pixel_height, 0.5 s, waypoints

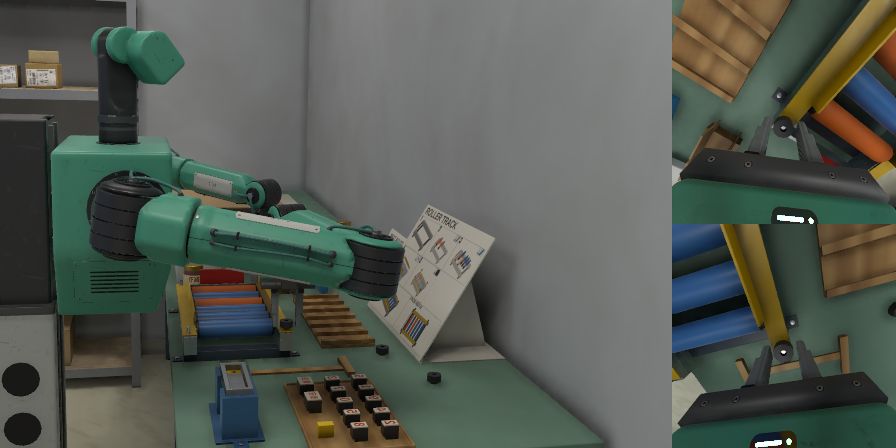R -86 518 1643, 0 100 0, 99 0 14, 35. L -169 519 2006, 0 100 0, -78 0 -62, 35. Base. Camera 600, 1 19 98, 100 -3 0

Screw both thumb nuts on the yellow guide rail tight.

R285319082500376500500 L261275082500376500500 B500500500
